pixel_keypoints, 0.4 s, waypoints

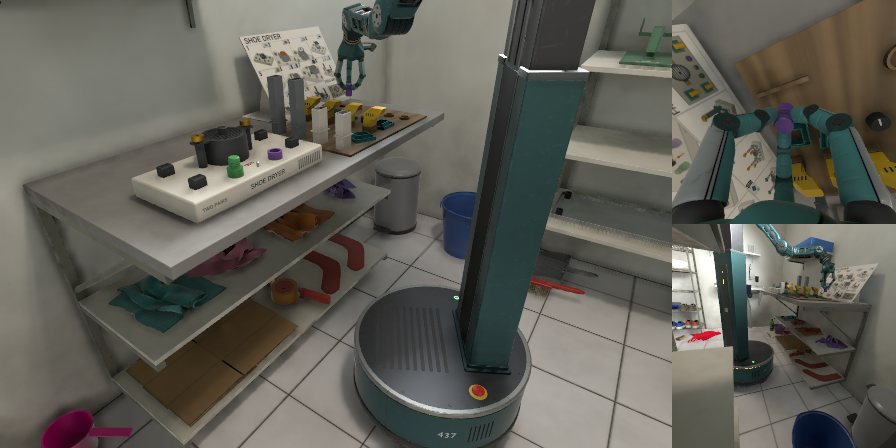R 46 -493 1449, -4 81 59, 2 59 -81, 19, tips 0 -17 151, 15 9 152, -16 9 151. Base. Camera 1199, -2 -86 -50

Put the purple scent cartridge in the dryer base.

R514234496512285492512289500t500511495i486492492m514492492 B500500500
